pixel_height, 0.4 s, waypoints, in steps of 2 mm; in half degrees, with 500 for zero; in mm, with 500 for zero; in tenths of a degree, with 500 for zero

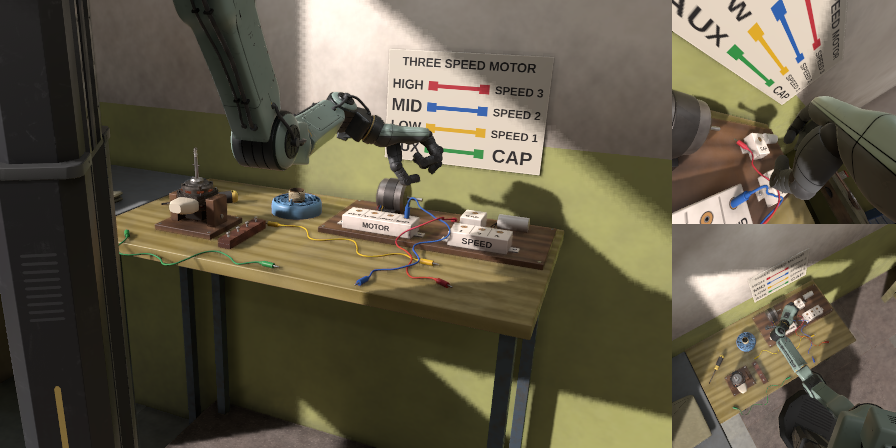R 216 390 1449, 47 87 -11, 84 -42 34, 12, tips 22 34 129, 24 79 131, 8 52 89, -13 49 80. Base. Camera 1330, 1 33 94, 100 -2 0

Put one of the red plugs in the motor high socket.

R438182465526537525501t500500500i500500500m499500500r500500500 B500500500
